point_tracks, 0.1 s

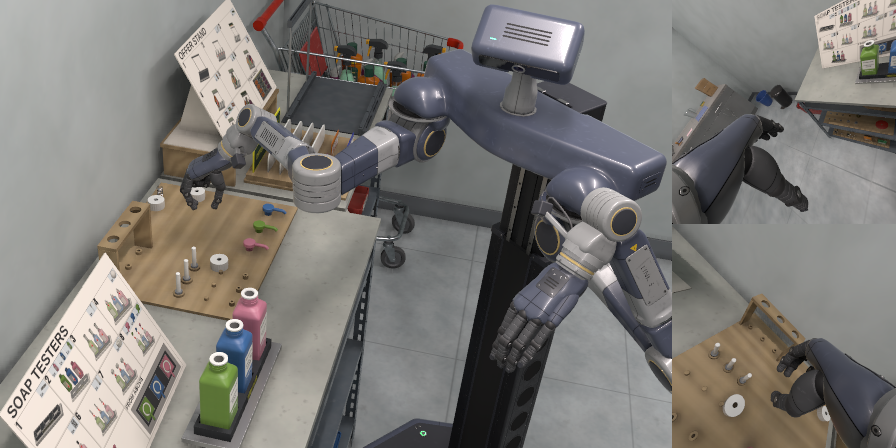R -299 -47 1981, -7 82 57, -100 -7 -2, 29, tips 15 25 124, 23 69 125, 7 69 126, -10 40 66, -21 39 60. L 293 182 1357, -6 82 57, 80 -31 52, 96, tips 15 12 123, 21 -106 124, 4 -106 125, -13 -107 122, -28 -104 102. Base. Camera 1286, 6 -82 -57
0: (202.4, 156.7, 1.912)
1: (214.2, 202.9, 1.982)
2: (192.6, 201.5, 1.980)
3: (0.015, 0.025, 0.124)
4: (0.023, 0.069, 0.125)
5: (0.007, 0.069, 0.126)
6: (-0.010, 0.040, 0.066)
7: (-0.021, 0.039, 0.060)
10: (538.8, 279.8, 1.288)
11: (548.5, 326.2, 1.387)
12: (497.5, 354.3, 1.326)
13: (0.015, 0.012, 0.123)
14: (0.021, -0.106, 0.124)
15: (0.004, -0.106, 0.125)
16: (-0.013, -0.107, 0.122)
17: (-0.028, -0.104, 0.102)
base: (0.000, 0.000, 0.000)

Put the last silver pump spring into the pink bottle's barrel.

0: (194.9, 149.3, 1.964)
1: (206.0, 195.4, 2.031)
2: (185.6, 192.2, 2.035)
10: (538.7, 279.8, 1.288)
11: (548.5, 326.1, 1.387)
12: (497.5, 354.2, 1.327)
